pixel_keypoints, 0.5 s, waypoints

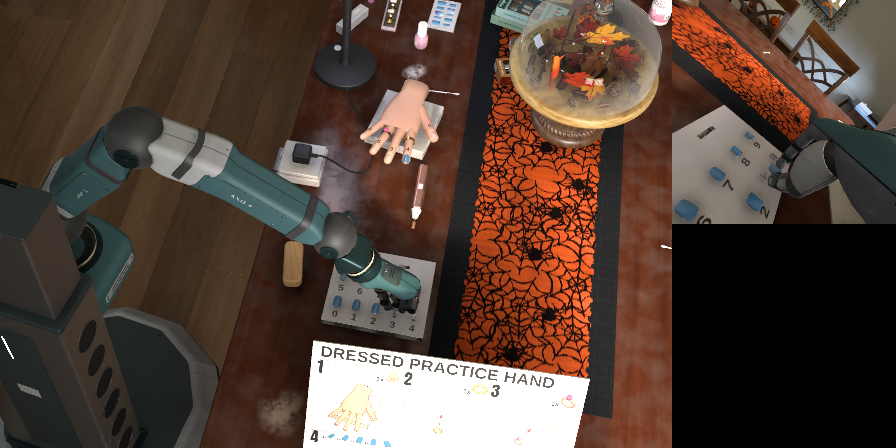R 108 149 1816, -1 57 82, 97 21 -13, 3, tips 15 34 125, 16 59 126, 7 44 72. Base. Camera 1615, 2 -58 -81

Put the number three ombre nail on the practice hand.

R561558462553610464562614464t500503499i500497499m500500500
